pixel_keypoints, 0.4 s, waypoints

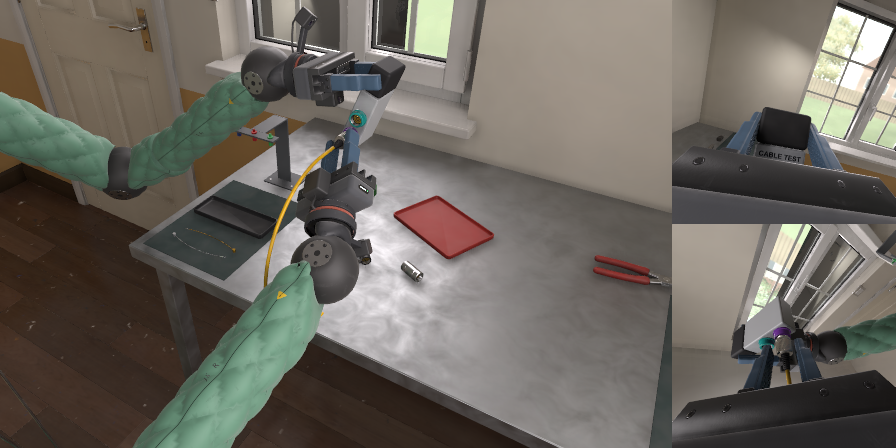R 9 -118 787, 11 -84 53, -70 31 65, 31. L 68 -215 772, 86 15 -48, -49 46 -74, 60. Camera 1578, 0 -80 -60

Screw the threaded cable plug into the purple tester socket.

R509462473513359500498397501 L476276500535287505556269495
